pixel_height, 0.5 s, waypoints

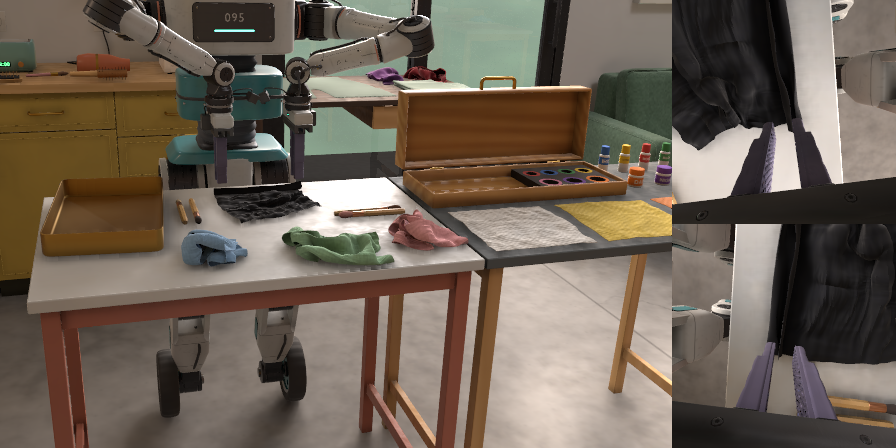R -270 566 1849, 0 100 0, 28 0 -96, 22. L -82 566 1906, 1 100 0, -28 0 96, 22. Base. Camera 618, 1 35 94, 100 -3 0

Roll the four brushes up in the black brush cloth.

R220188019500500500500 L295183022500500500500 B500500500
